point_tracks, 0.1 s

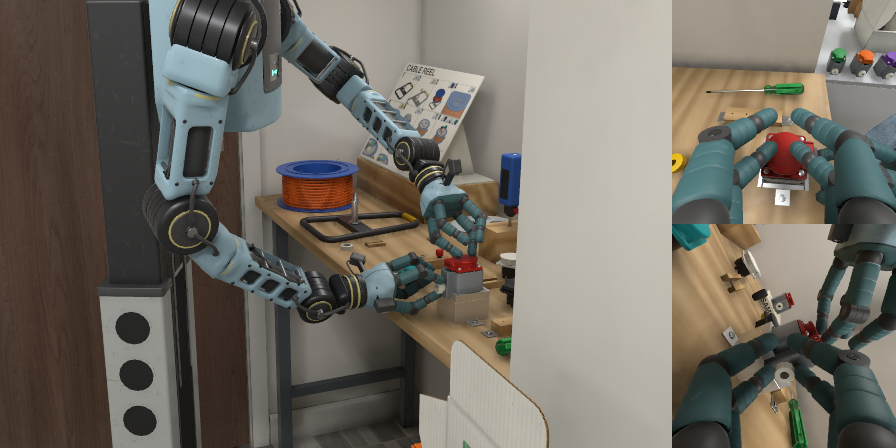R 168 101 1488, 94 -10 33, 13 -79 -60, 7, tips 19 -13 129, 19 10 129, -19 17 131, -19 -16 131. L 229 34 1468, 35 75 -56, -91 12 -40, 11, tips 19 14 131, 19 -14 131, -19 -14 131, -19 14 131. Base. Camera 575, -1 -96 -28
0: (367.4, 288.5, 1.448)
1: (428.7, 285.7, 1.496)
2: (431.7, 274.1, 1.480)
3: (0.019, -0.013, 0.129)
4: (0.019, 0.010, 0.129)
5: (-0.019, 0.017, 0.131)
6: (-0.019, -0.016, 0.131)
10: (437.6, 192.5, 1.535)
11: (458.6, 243.9, 1.461)
12: (473.9, 241.5, 1.474)
13: (0.019, 0.014, 0.131)
14: (0.019, -0.014, 0.131)
15: (-0.019, -0.014, 0.131)
16: (-0.019, 0.014, 0.131)
base: (0.000, 0.000, 0.000)

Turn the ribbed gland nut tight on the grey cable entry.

0: (369.7, 285.4, 1.438)
1: (430.6, 277.8, 1.487)
2: (435.2, 275.9, 1.468)
3: (0.019, -0.003, 0.124)
4: (0.019, -0.005, 0.122)
5: (-0.019, -0.004, 0.121)
6: (-0.019, 0.005, 0.121)
10: (437.5, 195.3, 1.536)
11: (458.1, 247.0, 1.463)
12: (473.6, 244.6, 1.475)
13: (0.018, 0.014, 0.131)
15: (-0.019, -0.016, 0.132)
16: (-0.019, 0.020, 0.132)
